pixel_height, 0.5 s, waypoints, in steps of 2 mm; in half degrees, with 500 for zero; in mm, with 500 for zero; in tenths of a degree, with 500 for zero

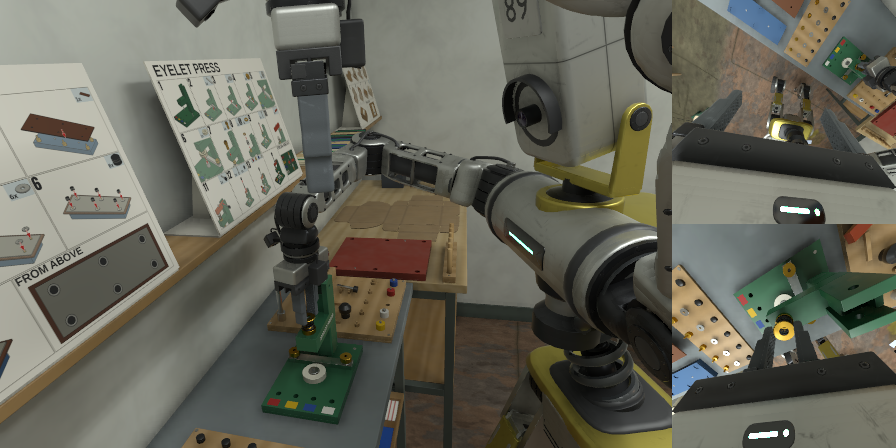R -90 441 700, -2 100 2, 51 0 86, 27. L -21 81 383, 0 100 0, -4 0 100, 110. Base. Camera 1429, -3 35 94, 100 8 0

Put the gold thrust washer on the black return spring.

R306312493500500500513 L319159674 B500500500
